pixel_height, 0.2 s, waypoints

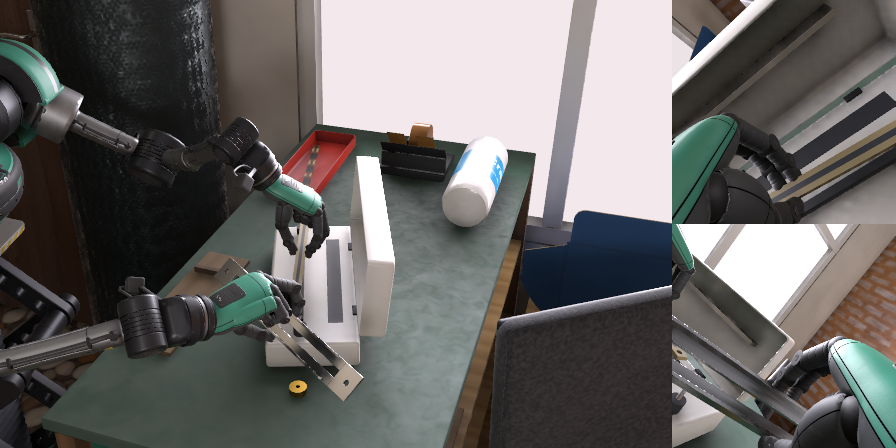R -84 687 907, 50 79 36, 64 -61 46, 34, tips 15 21 124, 24 70 125, 7 70 126, -10 43 56, -22 42 51. L -65 735 1176, -1 100 -1, -100 -1 -2, 11, tips 15 -34 124, 24 -59 125, 6 -60 125, -10 -43 55, -22 -42 51. Base. Camera 847, 0 50 86, 100 1 0

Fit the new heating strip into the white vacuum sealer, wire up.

R278318162500500500485t504536487i498482495m499485495r500500500l500500500 L300247112500500500489t502479493i497512496m499510495r500500500l500500500 B500500500
